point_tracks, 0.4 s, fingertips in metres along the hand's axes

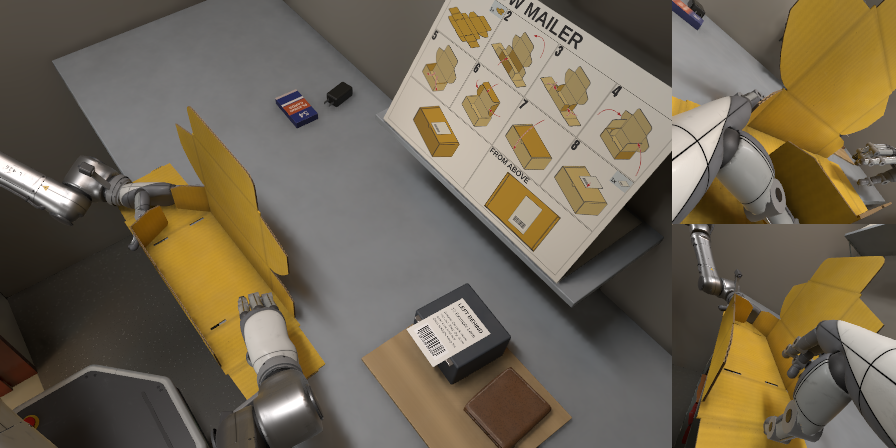R -135 185 1000, -16 16 97, -24 -96 12, 70, tips 12 11 134, 25 110 136, 6 84 135, -11 86 131. L -314 11 1168, 50 77 -39, -86 40 -30, 104, tips 6 34 120, 28 -144 111, 7 -142 112, -9 -142 109. Base. Camera 1772, -2 -58 -81
0: (257.1, 334.3, 0.884)
1: (260.5, 359.5, 0.995)
2: (248.6, 306.8, 1.006)
3 thumb: (0.012, 0.011, 0.134)
4 index: (0.025, 0.110, 0.136)
5 middle: (0.006, 0.084, 0.135)
6 ring: (-0.011, 0.086, 0.131)
10: (152.0, 182.9, 1.215)
11: (145.0, 241.6, 1.150)
12: (204.5, 215.9, 1.187)
13 thumb: (0.006, 0.034, 0.120)
14 index: (0.028, -0.144, 0.111)
15 middle: (0.007, -0.142, 0.112)
16 ring: (-0.009, -0.142, 0.109)
base: (0.000, 0.000, 0.000)

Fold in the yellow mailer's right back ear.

0: (272.4, 354.5, 0.878)
1: (271.6, 367.3, 0.994)
2: (259.9, 320.5, 0.996)
3 thumb: (0.014, 0.018, 0.134)
4 index: (0.025, 0.112, 0.135)
5 middle: (0.006, 0.076, 0.135)
6 ring: (-0.011, 0.078, 0.131)
10: (153.6, 186.8, 1.224)
11: (146.1, 244.1, 1.154)
12: (205.4, 218.4, 1.191)
13 thumb: (0.007, 0.028, 0.124)
14 index: (0.027, -0.142, 0.112)
15 middle: (0.007, -0.142, 0.113)
16 ring: (-0.012, -0.143, 0.108)
